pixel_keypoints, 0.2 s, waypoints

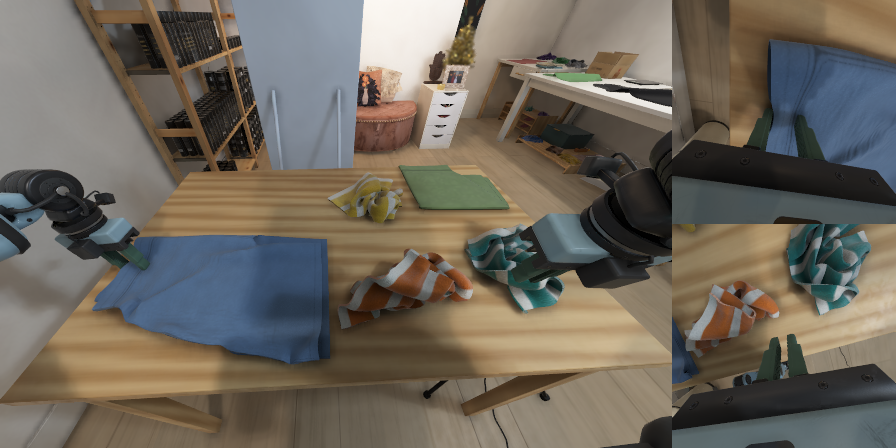R 283 73 329, 1 53 85, 100 3 -2, 11. L -466 94 517, 12 73 68, 99 -11 -6, 32. Base. Head -6 43. Camera 717, 0 -73 -68

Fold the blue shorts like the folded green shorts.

R775511501 L257505504310559503292562502 B500500500
